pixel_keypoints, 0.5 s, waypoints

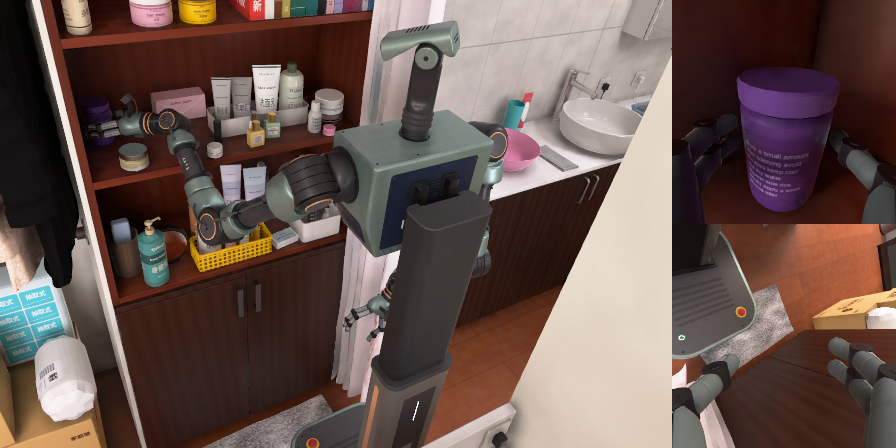R 76 353 1803, -62 76 21, -74 -48 -47, 84, tips 0 -51 145, 12 49 147, -12 50 147. L -653 -284 1520, -96 -9 27, 27 -57 77, 86, tips 0 52 146, 12 -51 147, -12 -52 147. Camera 2120, 8 -79 -61

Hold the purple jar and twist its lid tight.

R545619500534668501510648499t500500500i500501500m500500500 L302349502273339493257355510t500490500i500512500m500514500
